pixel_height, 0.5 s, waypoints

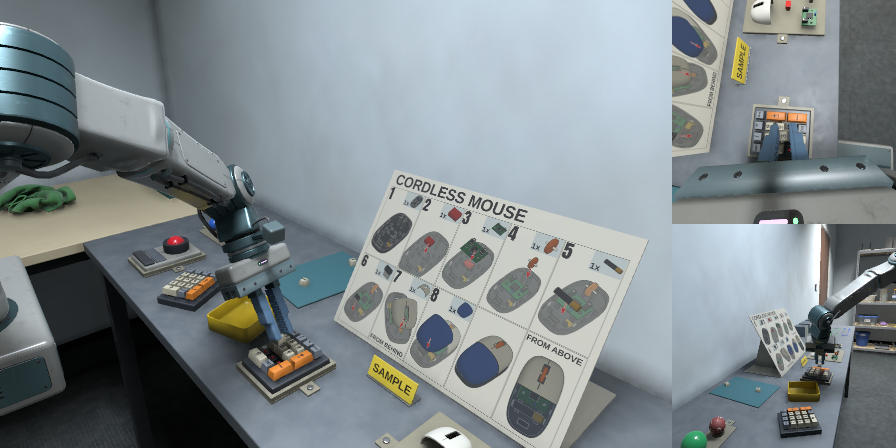R -89 425 616, 35 89 -30, -65 0 -76, 14. Camera 505, 0 38 93, 100 1 0

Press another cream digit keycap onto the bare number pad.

R277343065500518500499
